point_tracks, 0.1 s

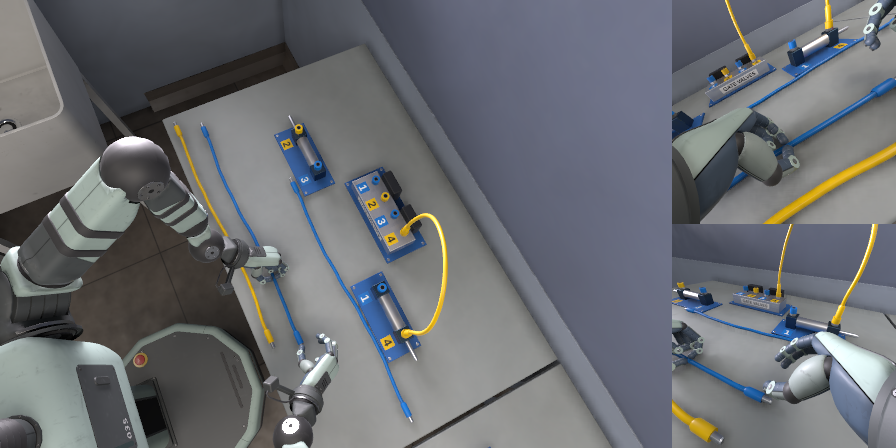R -52 256 920, -34 -37 86, 90 -41 18, 29, tips 12 19 104, 20 60 105, 5 60 105, -8 33 55. L -143 129 1016, 15 66 74, -91 39 -16, 0, tips 15 -31 89, 16 -46 89, 5 -37 55, -8 -34 50. Base. Camera 1009, 5 -31 -95
0: (329.2, 382.7, 0.817)
1: (300.2, 348.9, 0.916)
2: (321.0, 338.4, 0.925)
3: (0.012, 0.019, 0.104)
4: (0.020, 0.060, 0.105)
5: (0.005, 0.060, 0.105)
6: (-0.008, 0.033, 0.055)
10: (259.7, 246.5, 0.927)
11: (270.0, 279.9, 1.014)
12: (277.9, 276.5, 1.017)
13: (0.015, -0.031, 0.089)
14: (0.016, -0.046, 0.089)
15: (0.005, -0.037, 0.055)
16: (-0.008, -0.034, 0.050)
base: (0.000, 0.000, 0.000)

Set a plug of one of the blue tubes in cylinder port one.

0: (329.6, 382.6, 0.817)
1: (300.4, 348.9, 0.916)
2: (321.4, 338.3, 0.925)
3: (0.012, 0.019, 0.105)
4: (0.020, 0.061, 0.105)
10: (259.8, 246.2, 0.926)
11: (269.8, 279.7, 1.013)
12: (277.8, 276.2, 1.016)
13: (0.019, -0.055, 0.071)
14: (0.021, -0.024, 0.072)
15: (0.005, -0.037, 0.054)
16: (-0.008, -0.035, 0.048)
